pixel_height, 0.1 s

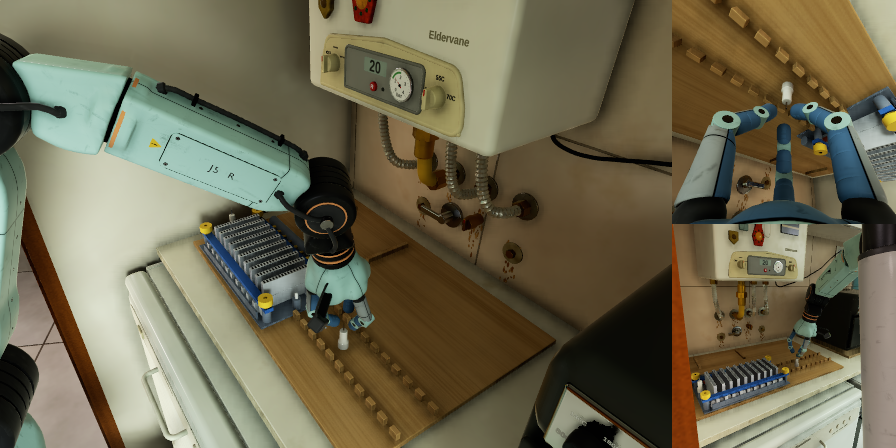R 20 503 535, 13 97 22, -70 -7 71, 19, tips 0 -18 147, 15 9 147, -15 9 147. Base. Camera 580, 1 53 85, 100 -1 0

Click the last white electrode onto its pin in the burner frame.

R344317073500500500501i500500500m500500500 B500500500
